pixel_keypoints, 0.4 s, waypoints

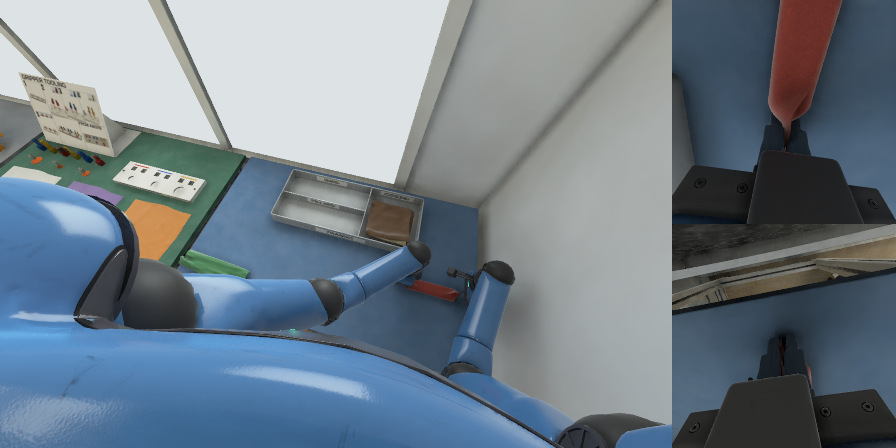R 436 251 878, 0 52 86, -29 82 -49, 7. L 230 200 908, 0 51 86, -29 82 -49, 7. Base. Camera 898, 0 -51 -86

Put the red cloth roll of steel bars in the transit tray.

R643589487626602485626609491 L572562488563583492563578487 B500500500
